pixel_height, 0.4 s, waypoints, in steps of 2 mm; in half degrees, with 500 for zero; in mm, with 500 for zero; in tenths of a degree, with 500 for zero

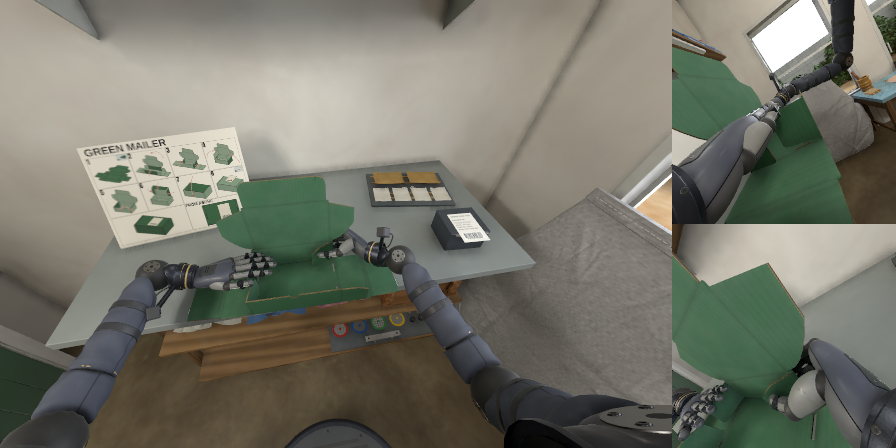R -45 531 446, -95 26 -16, -16 0 99, 31, tips 15 20 124, 22 67 127, 3 65 126, -12 64 121, -28 65 109. L -228 581 335, 61 79 2, -77 60 -20, 27, tips 47 -106 74, 26 -144 97, 4 -153 102, -18 -145 98, -41 -122 85. Base. Camera 1427, 0 70 71, 100 0 0

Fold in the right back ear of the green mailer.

R319246447500500500542t501480500i499517498m500520499r500521501l501521500 L251296411494501503508t510508507i500500500m500501501r500500500l496509509 B500500501
